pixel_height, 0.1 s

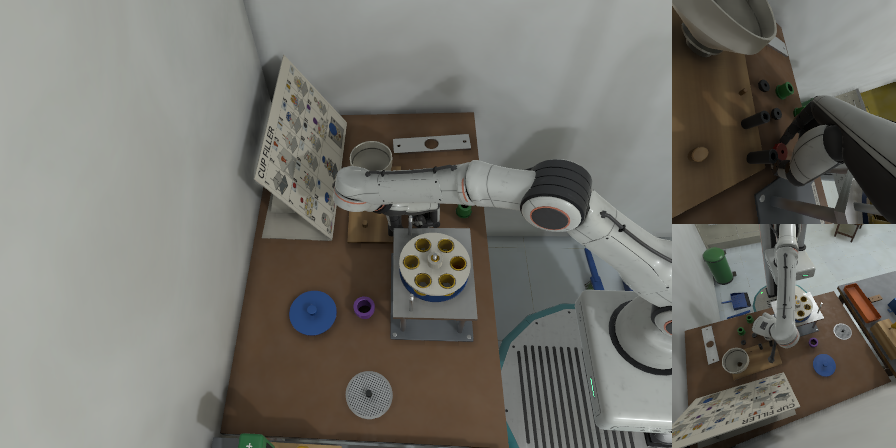R 95 1152 700, 21 94 -27, 78 1 63, 16, tips 21 40 176, 22 93 178, 9 62 98, -14 57 87, -30 57 79. Base. Camera 1173, -8 84 54, 100 10 0

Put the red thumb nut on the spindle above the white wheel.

R416233022500500500485t501507499i501494498m500500496r500501496l500501497 B500500500
